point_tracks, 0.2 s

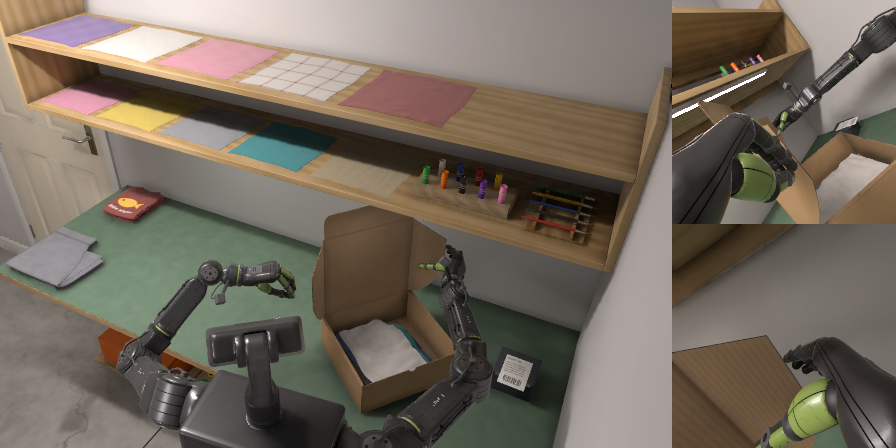R 304 102 1740, -49 -21 85, 82 -45 36, 96, tips 15 -9 124, 21 103 125, 4 103 126, -12 103 122, -28 102 103. L -129 193 1576, 65 59 48, -76 57 32, 0, tips 14 -42 124, 21 -51 125, 4 -51 125, -13 -51 121, -28 -53 110. Base. Camera 1384, 0 -82 -58
0: (461.8, 267.3, 1.638)
1: (420.5, 265.7, 1.718)
2: (449.2, 247.8, 1.761)
3: (0.015, -0.009, 0.124)
4: (0.021, 0.103, 0.125)
5: (0.004, 0.103, 0.126)
6: (-0.012, 0.103, 0.122)
7: (-0.028, 0.102, 0.103)
10: (257.4, 269.1, 1.519)
11: (285.7, 295.1, 1.580)
12: (291.0, 291.3, 1.573)
13: (0.014, -0.042, 0.124)
14: (0.021, -0.051, 0.125)
15: (0.004, -0.051, 0.125)
16: (-0.013, -0.051, 0.121)
17: (-0.028, -0.053, 0.110)
base: (0.000, 0.000, 0.000)

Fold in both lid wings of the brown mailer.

0: (460.5, 267.5, 1.635)
1: (420.0, 265.2, 1.718)
2: (448.3, 248.3, 1.758)
3: (0.015, -0.003, 0.125)
4: (0.021, 0.098, 0.126)
5: (0.004, 0.104, 0.126)
6: (-0.012, 0.099, 0.122)
7: (-0.027, 0.098, 0.106)
10: (260.8, 265.4, 1.532)
11: (288.8, 291.3, 1.593)
12: (294.1, 287.4, 1.587)
13: (0.014, -0.044, 0.122)
14: (0.021, -0.049, 0.124)
16: (-0.013, -0.052, 0.122)
17: (-0.028, -0.054, 0.110)
